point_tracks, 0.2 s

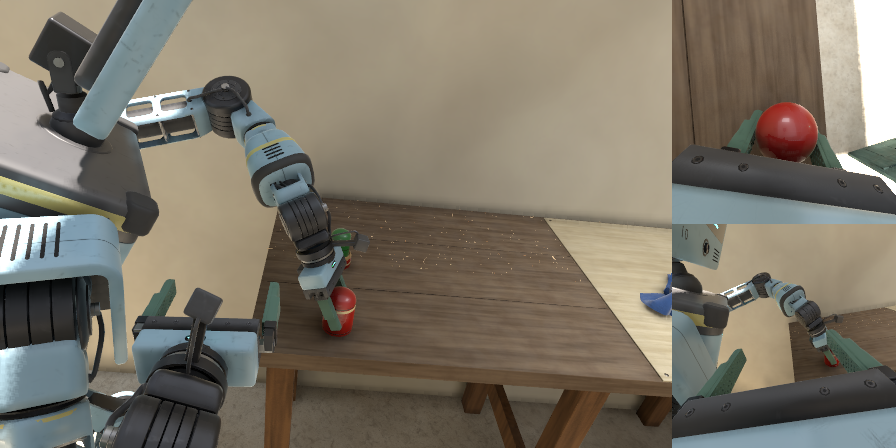R -133 80 549, -1 -45 89, 100 3 2, 110. L 7 169 905, 31 87 37, -29 46 -84, 58. Base. Camera 647, 10 -85 -51
0: (193.1, 367.2, 0.442)
1: (163.7, 290.8, 0.548)
2: (276.5, 294.0, 0.551)
10: (318.3, 258.5, 0.860)
11: (332.8, 324.7, 0.872)
12: (344.5, 299.4, 0.937)
base: (0.000, 0.000, 0.000)

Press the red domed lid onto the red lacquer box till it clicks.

0: (192.9, 367.2, 0.442)
1: (163.5, 290.8, 0.548)
2: (276.3, 293.9, 0.551)
10: (318.8, 242.5, 0.852)
11: (335.5, 307.3, 0.870)
12: (344.0, 285.6, 0.928)
